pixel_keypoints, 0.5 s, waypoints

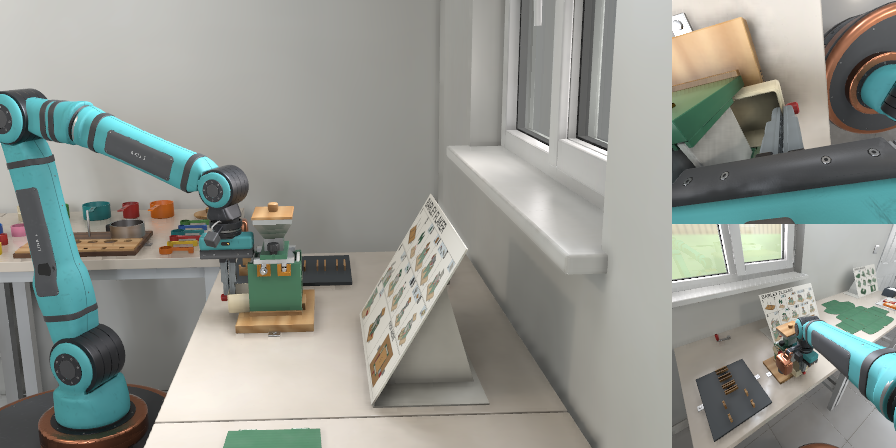R -230 139 1685, 2 97 24, -100 3 -1, 2. Camera 586, -2 -97 -24

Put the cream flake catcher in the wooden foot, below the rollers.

R390515500403595500384596500
